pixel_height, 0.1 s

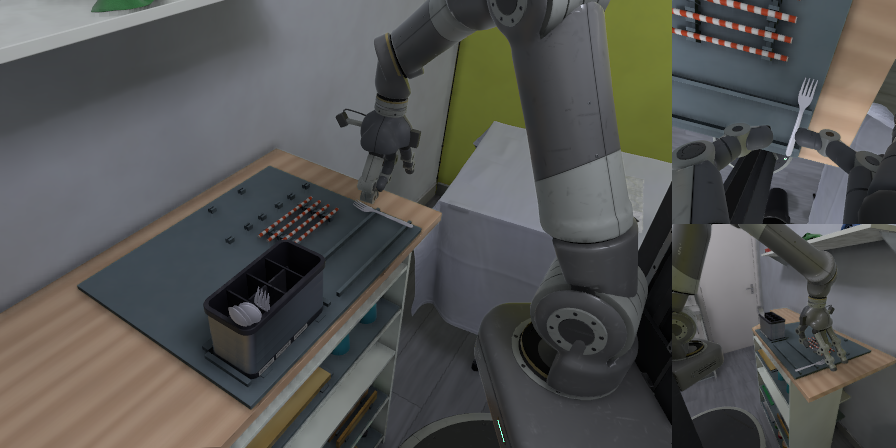R 95 596 894, -8 99 -7, 42 10 90, 24, tips 0 -24 158, 30 125 157, 0 22 161, -30 124 157. Base. Camera 681, 1 60 80, 100 -2 0

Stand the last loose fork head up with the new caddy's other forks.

R378197060509515490501t500500500i500499501m500500500r500500500 B500500500
